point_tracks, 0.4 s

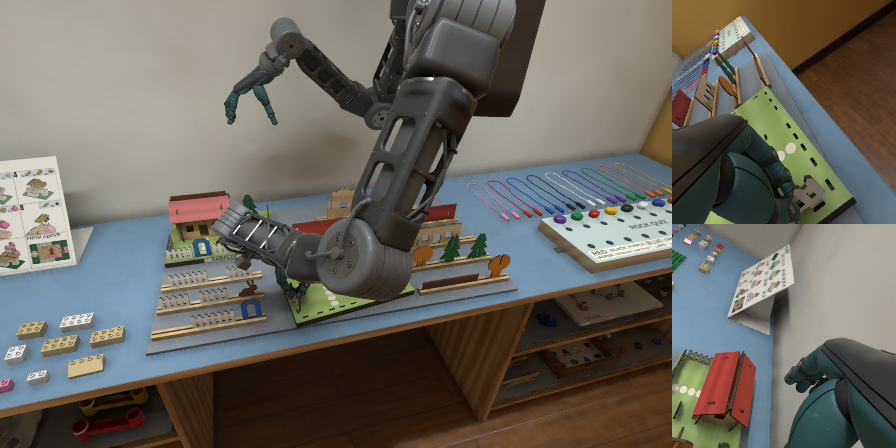R -220 -274 1014, 0 82 57, -100 -5 7, 96, tips 15 -12 123, 21 106 124, 4 106 125, -13 107 122. L -95 158 885, -1 84 54, -96 14 -23, 0, tips 15 -40 125, 21 -56 125, 4 -53 123, -10 -40 67. Base. Camera 705, 0 -82 -57
0: (245.5, 71.3, 0.946)
1: (273.0, 119.7, 1.010)
2: (229.9, 118.3, 1.018)
3: (0.015, -0.012, 0.123)
4: (0.021, 0.106, 0.124)
5: (0.004, 0.106, 0.125)
6: (-0.013, 0.107, 0.122)
10: (290.7, 250.0, 0.820)
11: (289.3, 292.7, 0.883)
12: (297.9, 291.1, 0.887)
13: (0.015, -0.040, 0.125)
14: (0.021, -0.056, 0.125)
15: (0.004, -0.053, 0.123)
16: (-0.010, -0.040, 0.067)
base: (0.000, 0.000, 0.000)

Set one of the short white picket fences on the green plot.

0: (245.5, 71.3, 0.946)
1: (273.0, 119.7, 1.010)
2: (229.9, 118.2, 1.018)
10: (291.2, 250.2, 0.823)
11: (288.8, 292.9, 0.885)
12: (297.5, 291.8, 0.889)
13: (0.014, -0.049, 0.121)
14: (0.021, -0.051, 0.123)
15: (0.005, -0.048, 0.121)
16: (-0.010, -0.040, 0.066)
